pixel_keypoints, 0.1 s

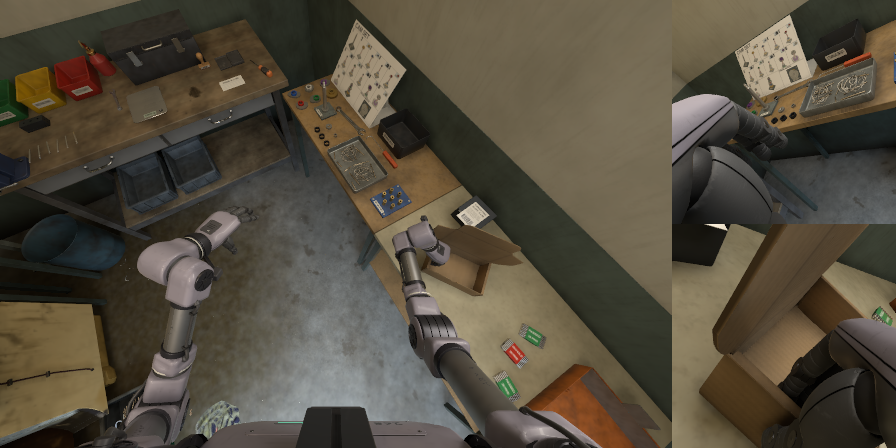R 386 120 907, 0 36 93, 95 28 -11, 5, tips 15 37 124, 21 58 126, 5 56 125, -11 53 122, -29 52 109. L -271 27 657, 8 18 98, -41 90 -13, 96, tips 15 12 123, 26 -105 124, 5 -106 125, -16 -106 122, -40 -102 103. Base. Head 0 69. Camera 932, 0 -36 -93

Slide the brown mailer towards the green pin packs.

R606536494590547494595548496t502518493i499491497m500495498r500496498l500500500 L383502500 B500500500
